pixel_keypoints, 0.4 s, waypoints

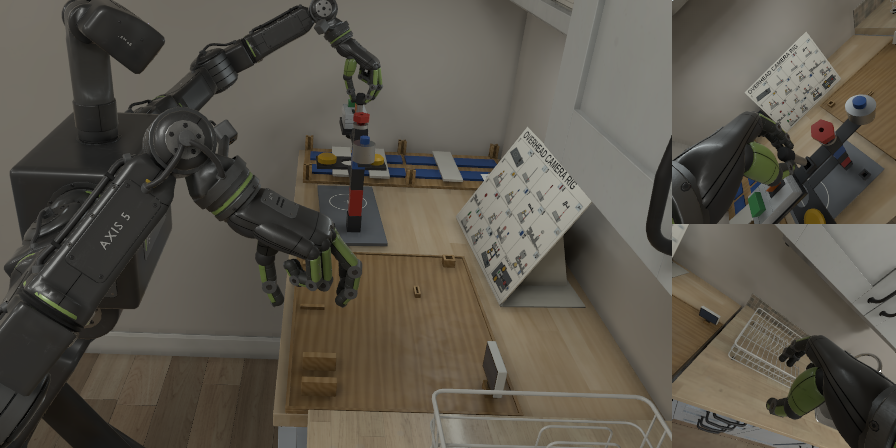R -30 79 744, 12 89 44, 99 -7 -12, 59, tips 15 10 124, 24 84 125, 6 84 125, -10 41 66, -21 39 60. L 60 -305 1580, -5 92 40, -98 -12 16, 14, tips 14 -31 124, 24 -59 125, 7 -60 125, -10 -43 56, -22 -42 51. Base. Camera 1667, 5 -89 -46

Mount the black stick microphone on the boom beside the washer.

R457459500437604500509598499t500499500i500500500m500500500r500500499l500500500 L527238501520313500528314502t502486496i498508497m500506498r500500500l500500500 B500500500
